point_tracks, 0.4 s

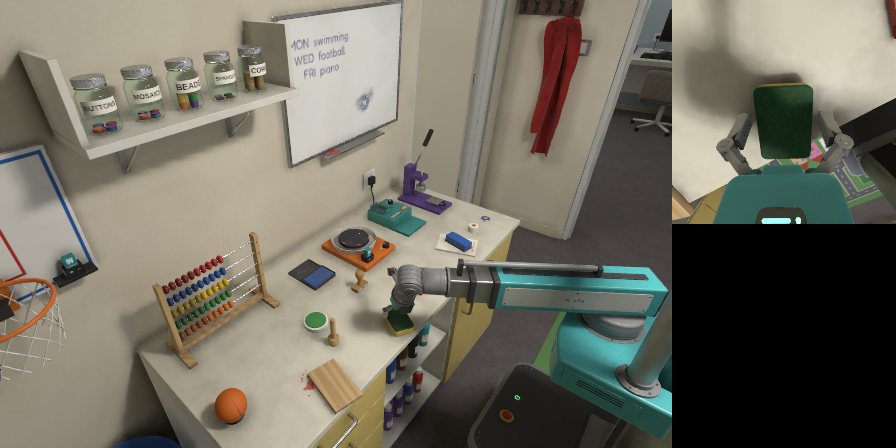R 190 278 1251, -6 63 78, 95 -20 24, 70. Camera 955, -4 -84 -54
0: (402.9, 292.6, 1.158)
1: (382.4, 315.1, 1.240)
2: (408.4, 307.7, 1.262)

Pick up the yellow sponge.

0: (402.7, 299.2, 1.170)
1: (382.2, 320.5, 1.253)
2: (407.9, 313.1, 1.275)
